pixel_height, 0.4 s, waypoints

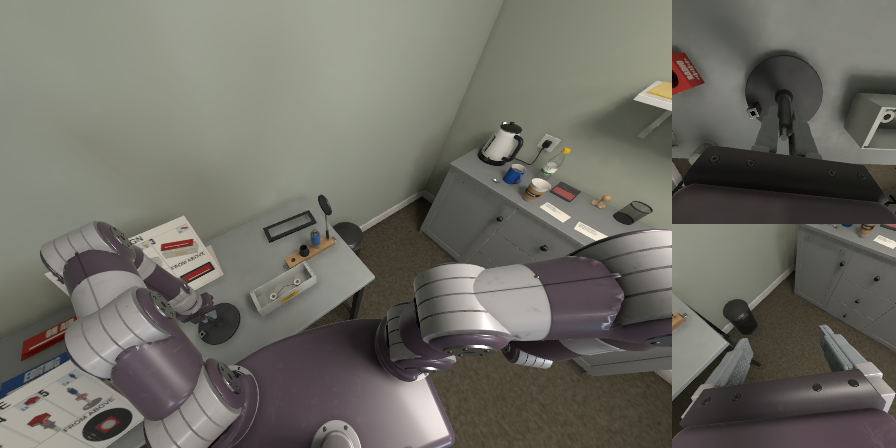R 391 611 243, 19 64 74, 98 -10 -16, 94. L -448 823 230, -1 100 1, 89 0 46, 19. Base. Camera 923, 0 79 61, 100 0 0

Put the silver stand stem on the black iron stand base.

R474288312 L209315096500500500481 B500500500
